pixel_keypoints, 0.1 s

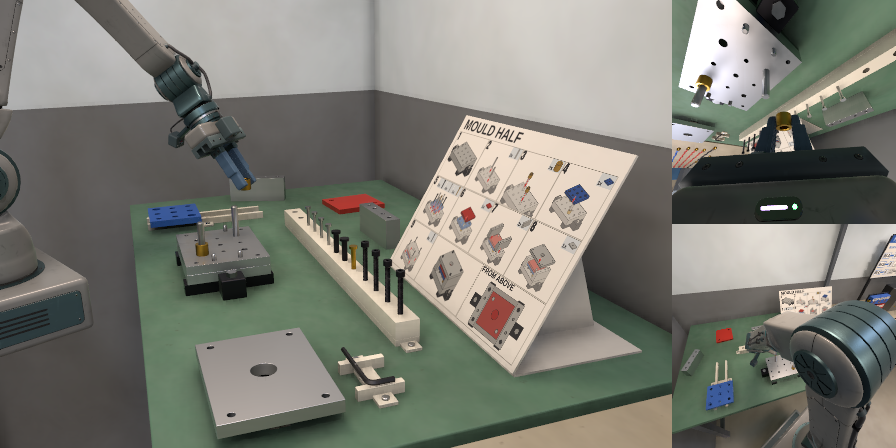R -170 -81 1187, 55 84 2, 41 -28 87, 20. Base. Camera 1263, -3 -96 -29

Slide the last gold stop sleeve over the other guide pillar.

R362353491393438497399433482 B500500500
